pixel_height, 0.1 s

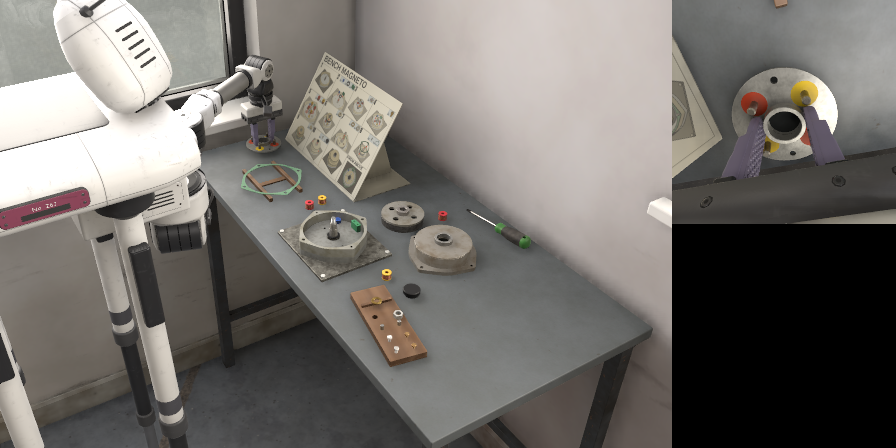R -218 1030 1911, 0 100 2, -86 1 -51, 40. Base. Camera 1065, 0 57 82, 100 0 0

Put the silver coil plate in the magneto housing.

R266137058500500500490
